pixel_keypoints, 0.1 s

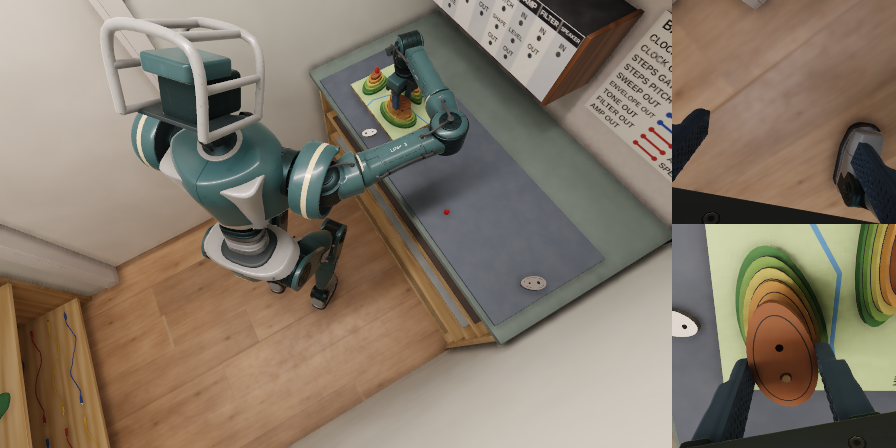R 215 -405 1087, 9 38 92, 74 -65 20, 47. L -478 -75 1629, 8 37 92, 93 30 -20, 110. Base. Camera 1773, -8 -38 -92

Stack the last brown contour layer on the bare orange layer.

R568273505558324505570309503 B500500500
